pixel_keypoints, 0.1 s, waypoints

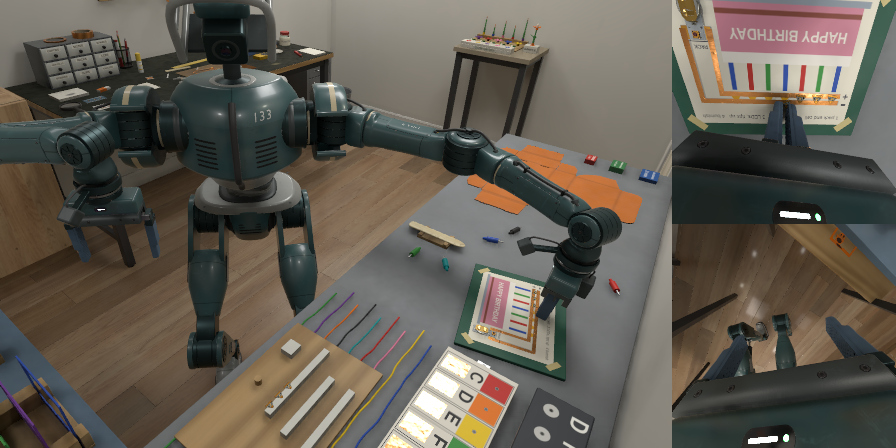R -389 50 791, -3 82 57, -99 6 -13, 110. L 406 169 854, -11 78 61, 57 -46 68, 6. Base. Camera 635, 3 -82 -57

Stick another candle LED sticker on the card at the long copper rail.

R267455500 L732563502707622504703636500 B500500500
